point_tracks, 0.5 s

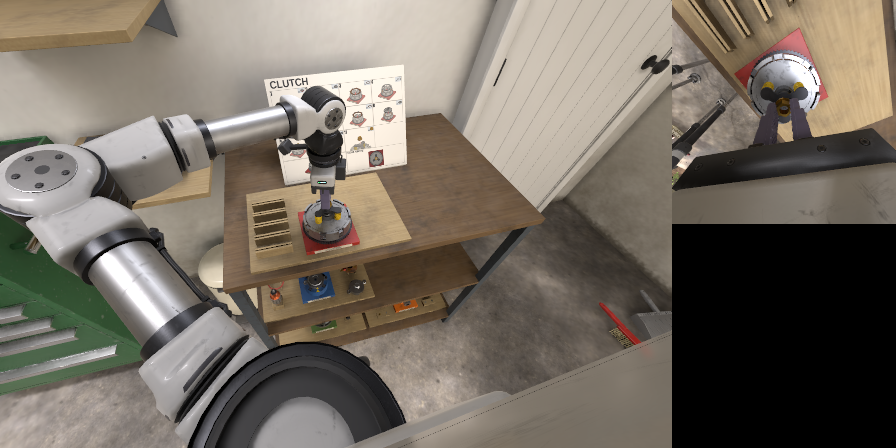R -24 -57 640, 0 63 77, 6 -77 63, 18. Camera 582, 0 -64 -77
0: (323.3, 158.1, 0.548)
1: (324.4, 205.0, 0.628)
2: (325.7, 193.6, 0.652)

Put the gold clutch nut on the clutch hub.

0: (323.9, 159.9, 0.551)
1: (324.4, 203.5, 0.638)
2: (325.8, 197.5, 0.650)
